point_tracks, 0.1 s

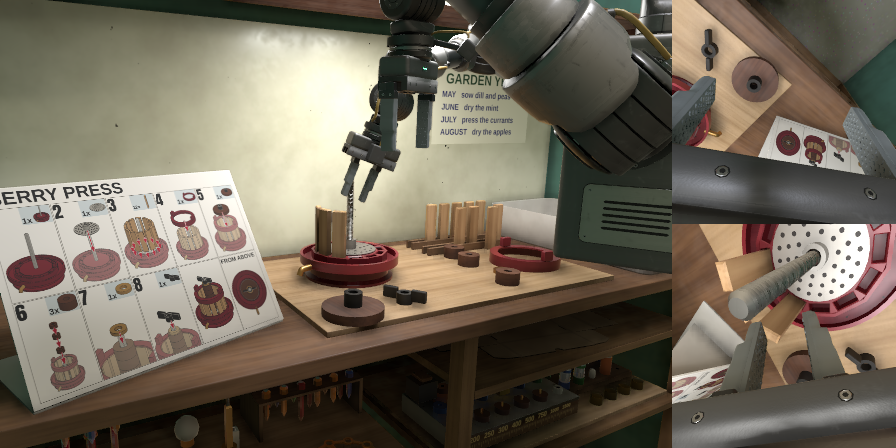R 40 -66 1135, -37 91 18, 90 30 32, 32. L 108 -126 805, -1 98 20, -54 16 -83, 110. Base. Camera 1169, 2 -98 -20
0: (374.7, 139.8, 1.114)
1: (342.7, 188.4, 1.127)
2: (364.1, 196.0, 1.144)
10: (409.1, 58.9, 0.780)
11: (386.1, 142.3, 0.751)
12: (422.8, 139.4, 0.858)
base: (0.000, 0.000, 0.000)

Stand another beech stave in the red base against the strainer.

0: (397.9, 147.0, 1.116)
1: (367.4, 196.5, 1.125)
2: (387.0, 202.5, 1.150)
10: (408.6, 58.9, 0.780)
11: (385.7, 142.3, 0.750)
12: (422.3, 139.5, 0.858)
